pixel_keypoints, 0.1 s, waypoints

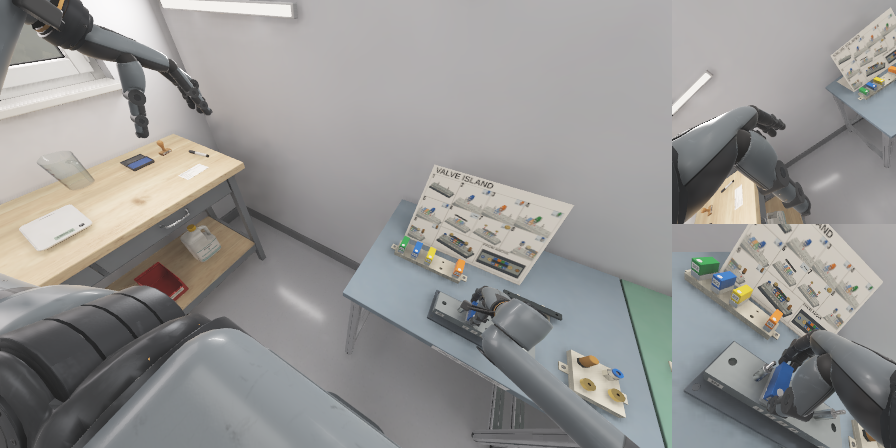R 404 251 647, -1 67 74, 54 -62 57, 49, tips 16 13 123, 26 79 124, 6 79 124, -14 43 56. L -295 -195 409, 0 68 73, -51 63 -58, 96, tips 17 13 122, 29 -106 123, 6 -107 125, -18 -107 121. Base. Camera 721, 0 -68 -73

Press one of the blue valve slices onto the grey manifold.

R657604521635644522638620510t505540489i498480496m500480495r500500500 L298213511310358508368324508 B500500500
